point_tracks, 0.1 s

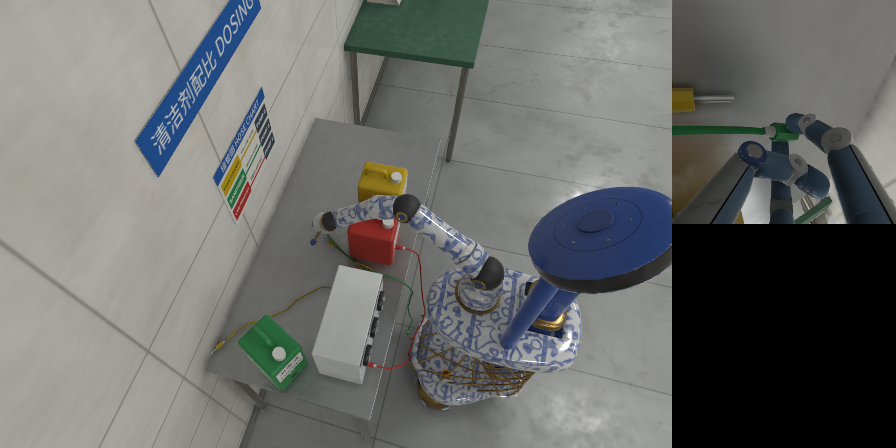R -66 4 2021, -20 6 98, -46 -89 -4, 23, tips 0 29 102, 13 3 150, -15 4 150. Base. Camera 2559, -8 -52 -85
0: (324.4, 222.1, 1.904)
1: (321.7, 228.4, 2.022)
2: (317.0, 219.3, 2.020)
3: (0.000, 0.029, 0.102)
4: (0.013, 0.003, 0.150)
5: (-0.015, 0.004, 0.150)
base: (0.000, 0.000, 0.000)

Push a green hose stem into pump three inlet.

0: (322.6, 219.8, 1.867)
1: (318.0, 224.0, 1.985)
2: (314.6, 218.1, 1.982)
4: (-0.002, 0.000, 0.143)
5: (0.000, 0.002, 0.144)
